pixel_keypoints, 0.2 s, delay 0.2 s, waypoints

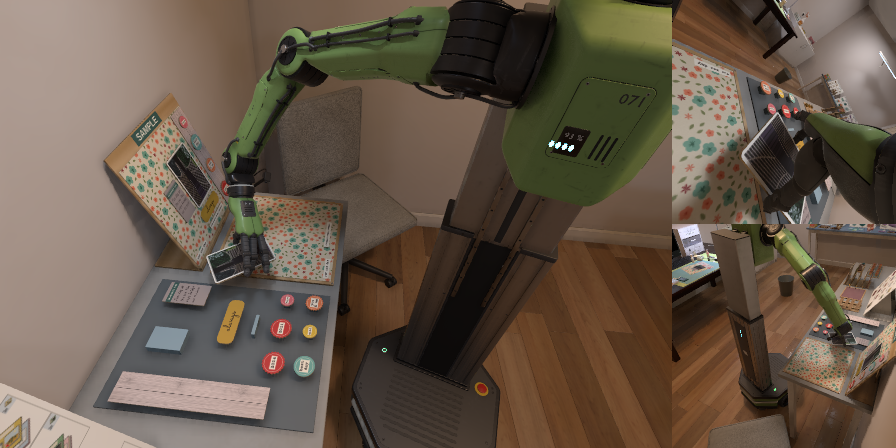R -229 70 899, -35 82 46, 54 58 -61, 96, tips 15 1 124, 27 143 97, 4 112 127, -15 134 108. Base. Camera 761, 4 -72 -69

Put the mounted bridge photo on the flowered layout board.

R419482499399521499417564499t500505501i500501499m500493501r500500500 B500500376
